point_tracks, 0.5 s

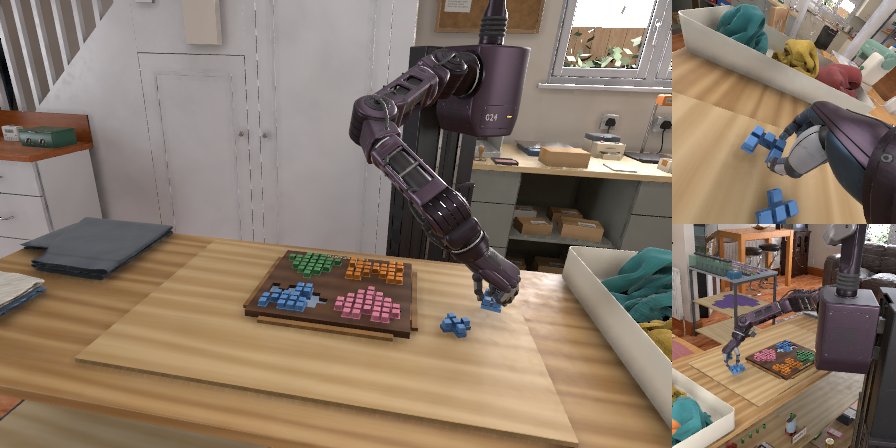R 287 136 715, 8 82 57, 91 18 -39, 16, tips 12 18 104, 13 56 105, 6 37 54, -8 34 49, -17 33 44. Base. Camera 444, 3 -93 -36
0: (503.7, 245.8, 0.647)
1: (482.5, 295.2, 0.722)
2: (503.8, 300.2, 0.708)
3: (0.012, 0.018, 0.104)
4: (0.013, 0.056, 0.105)
5: (0.006, 0.037, 0.054)
6: (-0.008, 0.034, 0.049)
7: (-0.017, 0.033, 0.044)
base: (0.000, 0.000, 0.000)

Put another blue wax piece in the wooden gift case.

0: (413.0, 223.2, 0.675)
1: (412.8, 275.3, 0.743)
2: (422.1, 279.7, 0.728)
3: (0.014, 0.029, 0.101)
4: (0.014, 0.046, 0.102)
5: (0.006, 0.038, 0.052)
6: (-0.009, 0.035, 0.048)
7: (-0.018, 0.035, 0.042)
